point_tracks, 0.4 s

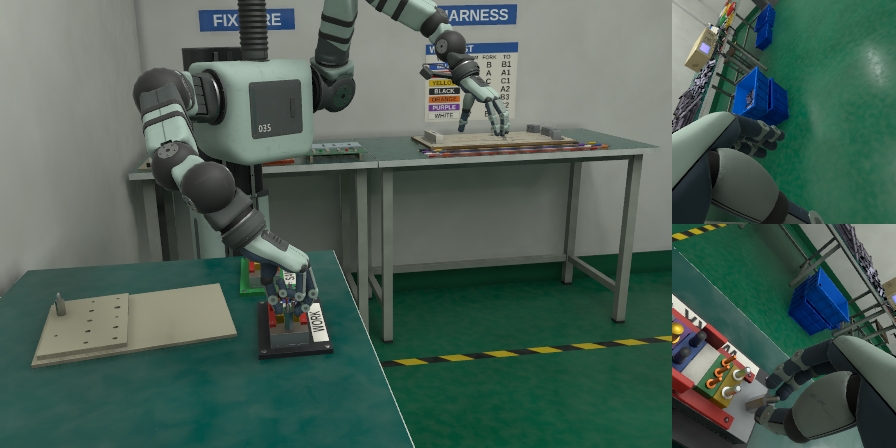R -67 117 873, 2 96 27, 100 -2 -3, 15, tips 12 26 105, 20 53 105, 5 53 105, -8 34 55. L 315 -207 1351, 3 96 28, -66 -19 73, 81, tips 13 10 103, 18 -89 104, 3 -89 105, -11 -90 102. Base. Camera 416, -3 -96 -27
0: (283.4, 223.9, 0.841)
1: (275.1, 305.6, 0.873)
2: (299.6, 305.4, 0.872)
3: (0.012, 0.026, 0.105)
4: (0.020, 0.053, 0.105)
5: (0.005, 0.053, 0.105)
6: (-0.008, 0.034, 0.055)
10: (480.8, 72.3, 1.318)
11: (460.2, 126.8, 1.388)
12: (498.2, 130.5, 1.315)
13: (0.013, 0.010, 0.103)
14: (0.018, -0.089, 0.104)
15: (0.003, -0.089, 0.105)
16: (-0.011, -0.090, 0.102)
base: (0.000, 0.000, 0.000)

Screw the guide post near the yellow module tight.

0: (283.6, 229.2, 0.841)
1: (275.1, 311.8, 0.870)
2: (299.1, 309.3, 0.877)
3: (0.013, 0.026, 0.105)
10: (481.0, 72.3, 1.318)
11: (460.3, 126.9, 1.388)
12: (498.3, 130.6, 1.314)
